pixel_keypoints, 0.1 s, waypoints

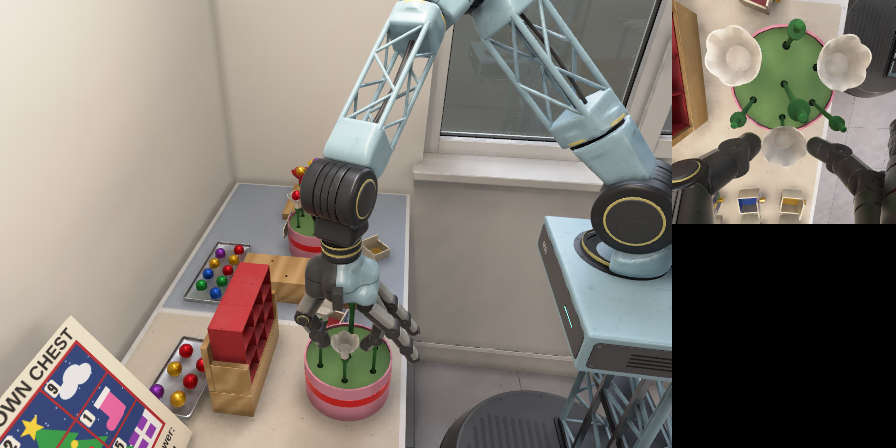R 15 190 816, 4 84 54, 99 4 -13, 48, tips 0 -36 176, 30 112 168, 0 35 178, -30 112 166. Base. Camera 786, 0 -84 -54

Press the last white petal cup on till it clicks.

R506584500487666500530671499t500497500i500509493m500502500r500509494
